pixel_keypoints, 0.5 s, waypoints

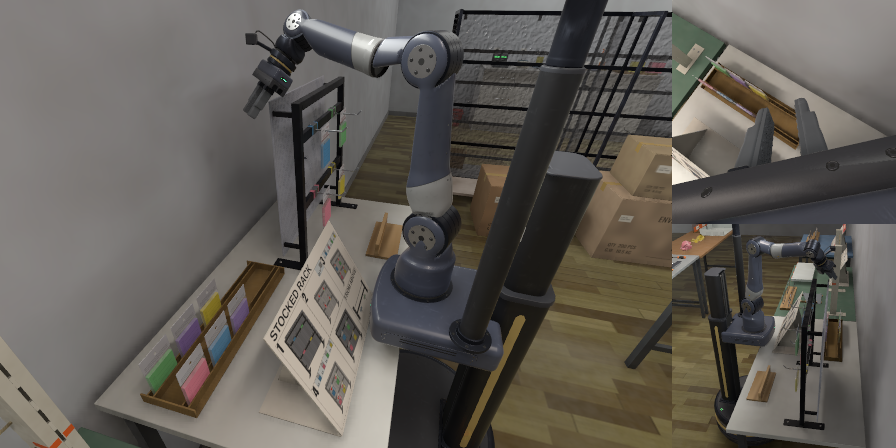R -214 -285 822, -59 78 19, -51 -55 66, 24. Base. Camera 749, 1 -85 -53

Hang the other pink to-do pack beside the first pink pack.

R406359461392433450382425446
